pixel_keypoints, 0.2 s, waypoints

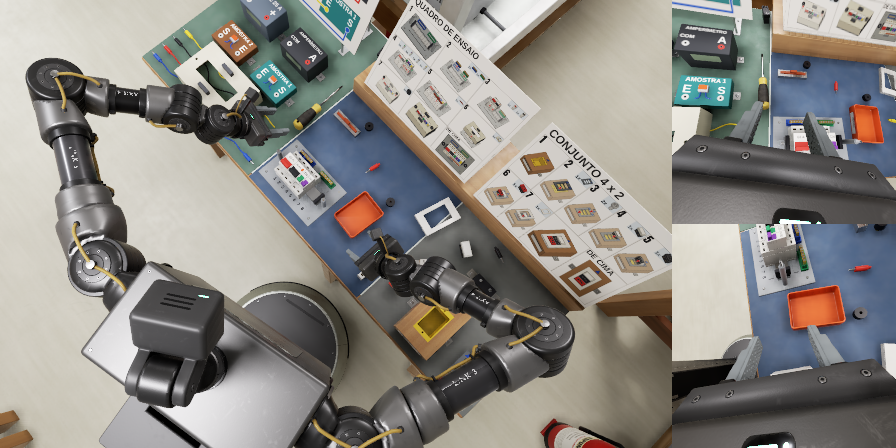R 67 54 1200, -41 -30 86, 75 -65 14, 64. L -154 -271 1209, 61 -21 77, 52 84 -18, 58. Base. Camera 2184, 0 -21 -98

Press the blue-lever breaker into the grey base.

R569595491531582490555549491 L407349500448364500434329500
